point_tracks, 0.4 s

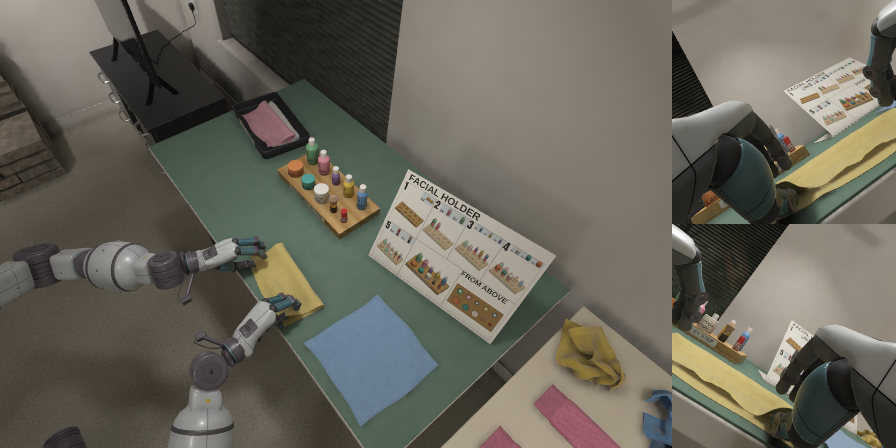R -135 238 1103, 56 0 83, 48 -81 -33, 25, tips 21 37 152, 30 82 155, 6 82 154. L -238 104 1204, 69 17 70, -61 66 44, 25, tips 21 -36 153, 30 -82 154, 6 -82 154. Base. Camera 1054, -1 -60 -80
0: (254.2, 318.1, 1.003)
1: (282.4, 315.6, 1.110)
2: (289.6, 303.5, 1.095)
3: (0.021, 0.037, 0.152)
4: (0.030, 0.082, 0.155)
5: (0.006, 0.082, 0.154)
10: (220.1, 253.1, 1.120)
11: (251.8, 262.4, 1.214)
12: (259.7, 253.1, 1.194)
13: (0.021, -0.036, 0.153)
14: (0.030, -0.082, 0.154)
15: (0.006, -0.082, 0.154)
base: (0.000, 0.000, 0.000)

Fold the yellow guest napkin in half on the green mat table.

0: (254.4, 317.7, 1.001)
1: (282.2, 315.8, 1.109)
2: (290.2, 302.5, 1.093)
3: (0.021, 0.032, 0.153)
4: (0.030, 0.081, 0.155)
10: (220.2, 252.8, 1.119)
11: (251.7, 262.6, 1.214)
12: (260.3, 252.4, 1.192)
13: (0.022, -0.031, 0.153)
15: (0.006, -0.081, 0.154)
